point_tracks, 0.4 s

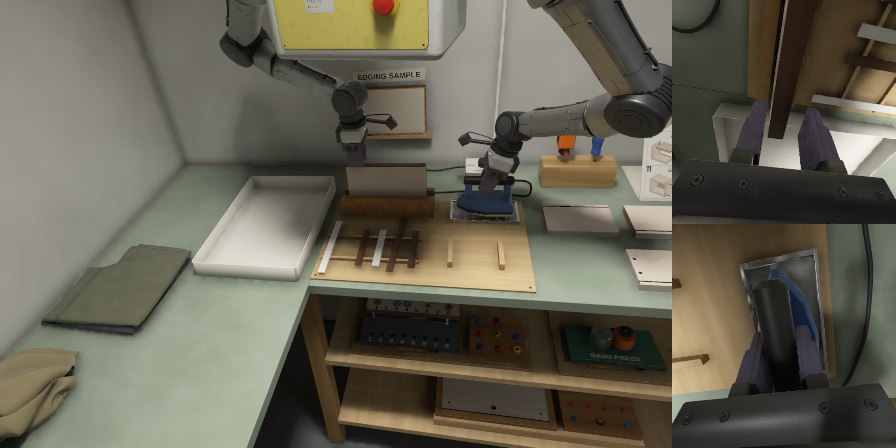R 401 -107 1237, -21 75 63, 22 -59 78, 25. L 60 -179 1280, 15 81 57, -23 59 -78, 34. Base. Camera 778, -13 -80 -58
0: (505.3, 144.2, 1.162)
1: (485.7, 187.2, 1.219)
2: (485.2, 178.4, 1.254)
10: (351.5, 117.0, 1.211)
11: (355.0, 162.6, 1.259)
12: (358.7, 153.2, 1.301)
base: (0.000, 0.000, 0.000)

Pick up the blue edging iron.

0: (503.0, 111.6, 1.117)
1: (482.6, 155.5, 1.185)
2: (482.4, 151.8, 1.201)
10: (320.0, 121.3, 1.178)
11: (338.6, 166.1, 1.203)
12: (345.8, 156.5, 1.243)
